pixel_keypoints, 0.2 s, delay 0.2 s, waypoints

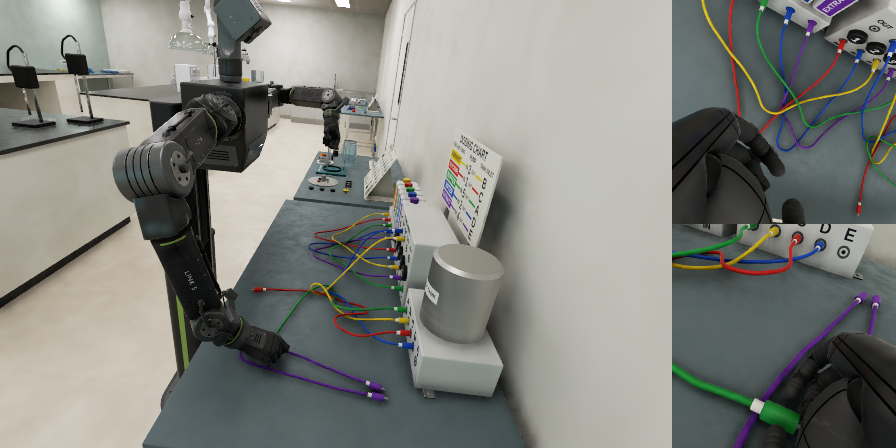R -155 297 823, -2 63 78, 99 13 -8, 13, tips 14 21 90, 14 58 91, 6 37 62, -8 34 55, -18 33 50. L -28 -302 1299, -34 63 -70, -36 -77 -52, 11, tips 14 -23 91, 14 -56 92, 6 -37 62, -9 -33 55, -18 -33 50. Base. Camera 628, 9 -91 -41

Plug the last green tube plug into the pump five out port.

R426662504428690503439693504t501506499i501493499m500500499r500500499l500500500 L502356500489369498493384502t500500500i500500500m500501500r500500500l500500500 B500500500
